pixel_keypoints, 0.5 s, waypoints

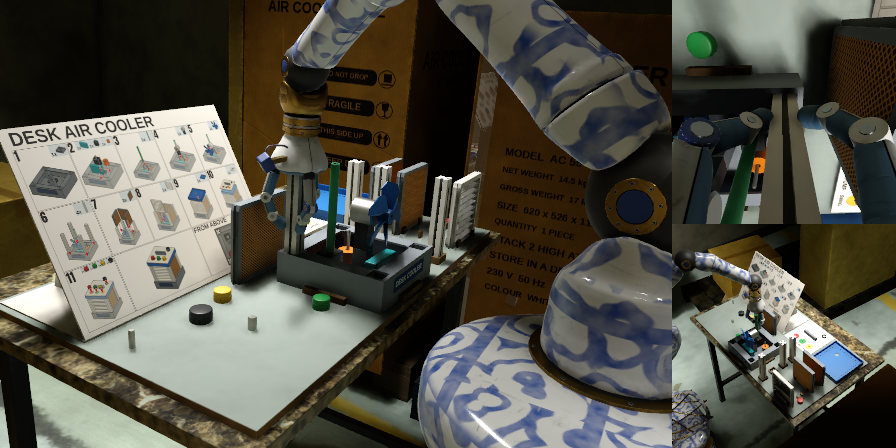R -68 -3 991, -8 95 32, -48 -32 82, 22, tips 0 -18 146, 19 10 146, -15 9 145. Base. Camera 437, 6 -95 -32

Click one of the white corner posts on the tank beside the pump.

R462405506462514512456506499t500523487i471484481m525486483 B500500500
